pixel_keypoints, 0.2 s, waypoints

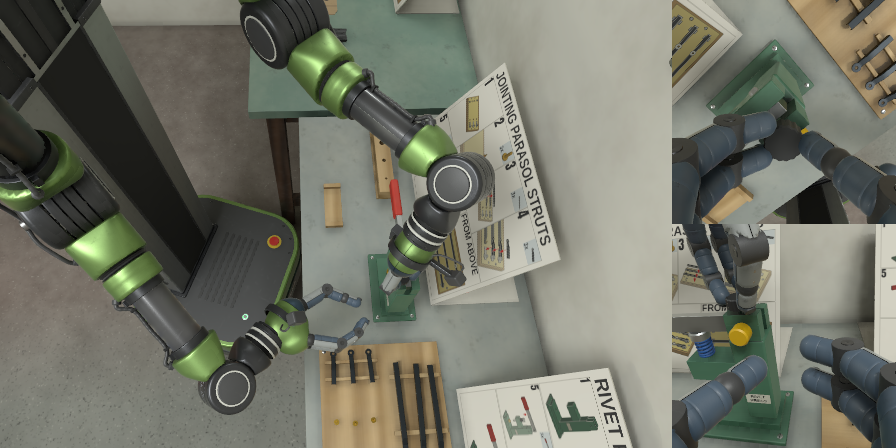R 33 153 759, 95 -12 28, 23 89 -40, 20, tips 0 -19 145, 12 18 146, -12 18 146. L 115 89 766, 0 45 89, -69 64 -32, 15, tips 0 18 145, 12 -14 146, -12 -14 146. Base. Camera 927, 4 -42 -91

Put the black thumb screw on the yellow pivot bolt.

R449652500516613501521652499t500499500i500500500m500500500 L578533500560577506571573494t500481492i500512495m500514494 B500500500
